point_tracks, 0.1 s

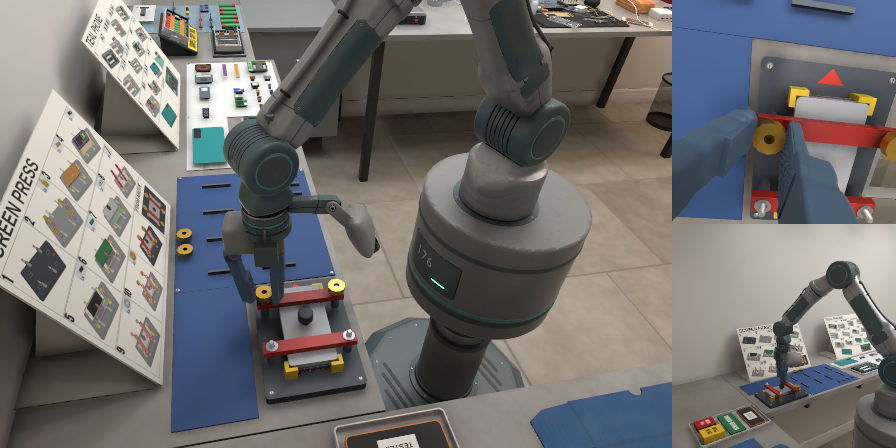R -99 107 789, -2 77 64, 100 -1 5, 25. Base. Camera 657, 6 -77 -64
0: (266.4, 233.8, 0.712)
1: (256.9, 292.2, 0.788)
2: (285.8, 291.6, 0.790)
base: (0.000, 0.000, 0.000)

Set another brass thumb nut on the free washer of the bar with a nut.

0: (265.1, 235.5, 0.711)
1: (259.8, 291.1, 0.792)
2: (279.9, 299.7, 0.778)
